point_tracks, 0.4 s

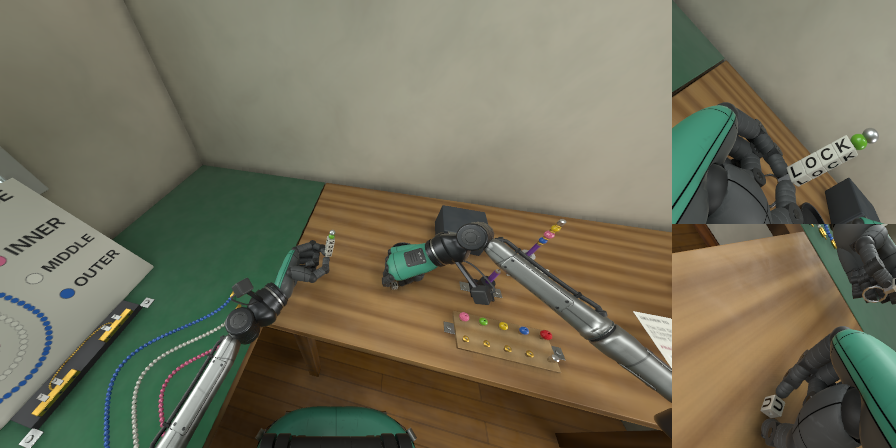R 147 148 558, -4 56 83, -100 5 -8, 11, tips 15 29 125, 15 65 125, 7 45 65, -10 41 59, -22 41 53. L -13 73 517, 97 -19 18, 26 69 -67, 0, tips 18 -36 106, 19 -56 108, 6 -44 66, -10 -42 58, -21 -41 53. Base. Head 0 38. Camera 1281, 0 -69 -72
0: (409.1, 262.4, 0.459)
1: (400.1, 281.8, 0.560)
2: (388.0, 282.7, 0.557)
3: (0.015, 0.029, 0.125)
4: (0.015, 0.065, 0.125)
5: (0.007, 0.045, 0.065)
6: (-0.010, 0.041, 0.059)
7: (-0.022, 0.041, 0.053)
10: (276.7, 266.4, 0.495)
11: (330.5, 258.2, 0.510)
12: (328.4, 251.4, 0.523)
13: (0.018, -0.036, 0.106)
14: (0.019, -0.056, 0.108)
15: (0.006, -0.044, 0.066)
16: (-0.010, -0.042, 0.058)
17: (-0.021, -0.041, 0.053)
base: (0.000, 0.000, 0.000)
head: (0.001, 0.663)

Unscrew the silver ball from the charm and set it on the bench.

0: (409.8, 261.0, 0.455)
1: (400.8, 280.7, 0.556)
2: (388.2, 281.6, 0.554)
3: (0.015, 0.027, 0.124)
5: (0.006, 0.043, 0.070)
6: (-0.010, 0.041, 0.064)
7: (-0.021, 0.038, 0.057)
10: (276.8, 266.4, 0.495)
11: (330.5, 258.2, 0.510)
12: (328.4, 251.4, 0.523)
13: (0.018, -0.040, 0.104)
14: (0.019, -0.053, 0.106)
15: (0.006, -0.044, 0.067)
17: (-0.021, -0.041, 0.052)
